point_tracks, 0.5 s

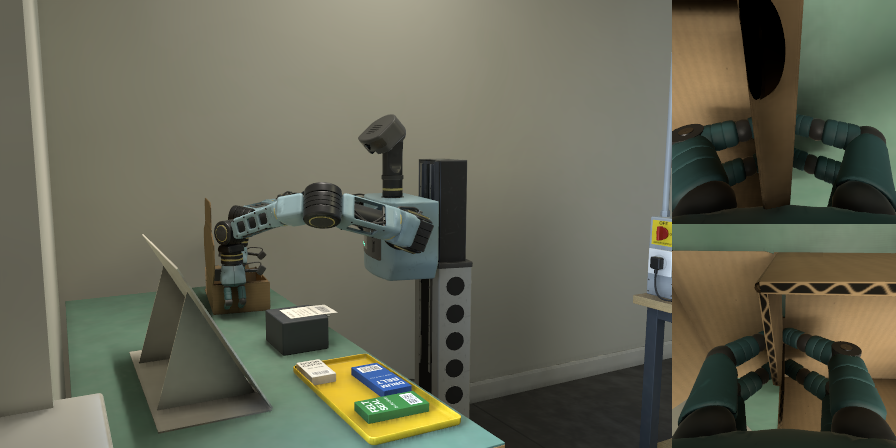R -324 196 1867, -17 98 8, 29 13 -95, 0, tips 17 -10 128, 19 5 125, -19 5 124, -19 -9 125. L -277 241 1646, 2 99 11, 28 10 -95, 3, tips 19 7 105, 19 -12 104, -19 -12 104, -19 7 106. Base. Camera 456, -1 -99 -13
0: (236.1, 248.5, 1.857)
1: (229.6, 285.8, 1.876)
2: (230.4, 287.3, 1.857)
3: (0.017, -0.010, 0.128)
4: (0.019, 0.005, 0.125)
5: (-0.019, 0.005, 0.124)
6: (-0.019, -0.009, 0.125)
10: (231.3, 268.0, 1.632)
11: (233.5, 312.5, 1.635)
12: (232.5, 310.4, 1.657)
13: (0.019, 0.007, 0.105)
14: (0.019, -0.012, 0.104)
15: (-0.019, -0.012, 0.104)
16: (-0.019, 0.007, 0.106)
base: (0.000, 0.000, 0.000)

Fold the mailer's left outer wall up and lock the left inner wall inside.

0: (235.7, 249.8, 1.858)
1: (229.3, 287.2, 1.877)
2: (230.1, 288.6, 1.858)
3: (0.017, -0.007, 0.127)
4: (0.019, 0.001, 0.123)
5: (-0.019, -0.001, 0.121)
6: (-0.019, -0.002, 0.122)
10: (231.3, 274.7, 1.639)
11: (233.9, 319.1, 1.639)
12: (233.0, 317.5, 1.659)
13: (0.019, -0.002, 0.098)
14: (0.019, 0.000, 0.094)
15: (-0.019, 0.000, 0.095)
16: (-0.019, -0.009, 0.091)
